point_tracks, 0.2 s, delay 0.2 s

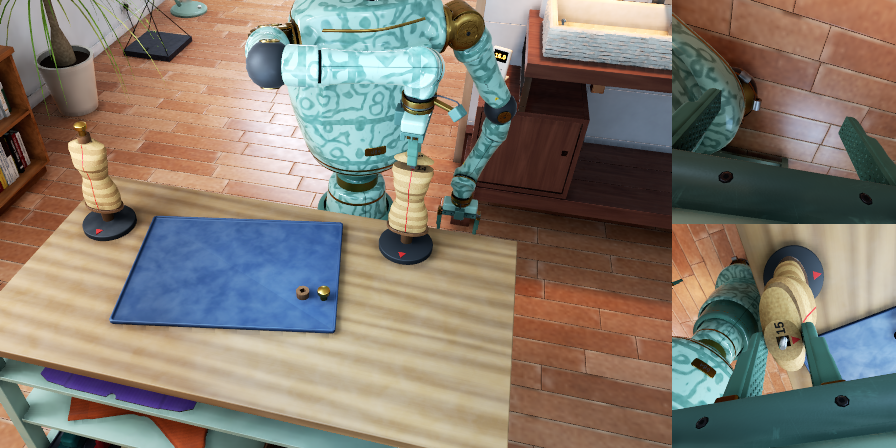R 168 -150 1337, 2 71 71, -28 68 -67, 33. L 412 17 2137, 0 76 65, 98 14 -16, 110. Base. Camera 1862, 0 -76 -65
0: (417.3, 105.9, 1.252)
1: (415.8, 145.6, 1.355)
2: (410.8, 160.6, 1.319)
10: (459.9, 200.6, 2.059)
11: (474.5, 230.8, 2.127)
12: (436.2, 225.4, 2.148)
base: (0.000, 0.000, 0.000)

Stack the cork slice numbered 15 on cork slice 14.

0: (416.7, 108.0, 1.254)
1: (415.0, 148.3, 1.355)
2: (410.6, 161.5, 1.324)
